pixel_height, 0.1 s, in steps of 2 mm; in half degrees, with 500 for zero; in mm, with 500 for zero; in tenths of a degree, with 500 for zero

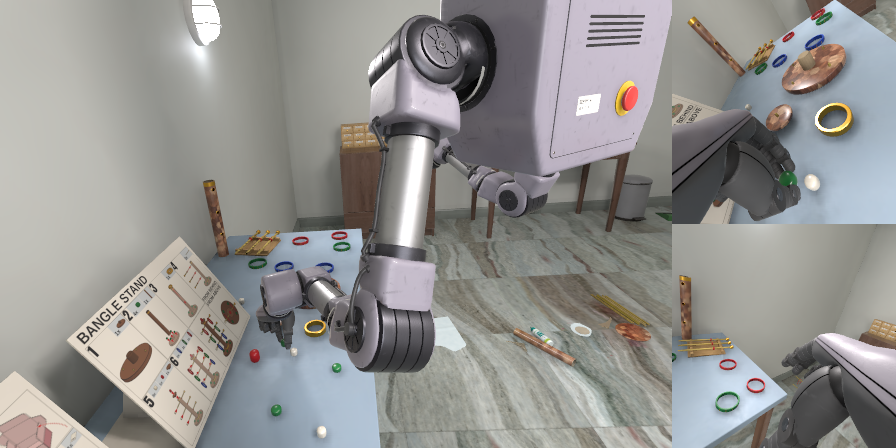R 195 368 1269, -48 88 1, -46 -26 85, 96, tips 15 -12 123, 26 105 124, 5 106 125, -16 106 122, -40 102 103. L -164 571 731, 0 100 0, 38 0 -93, 14, tips 15 -30 124, 21 -58 125, 5 -60 125, -11 -40 61, -27 -38 56. Base. Camera 1380, -3 36 93, 100 7 0

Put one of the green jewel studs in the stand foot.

R398186506500500500500t500500500i500500500m500500500r500500500 L286321411500509500486t502484495i499509497m500507497r500500498l500500498
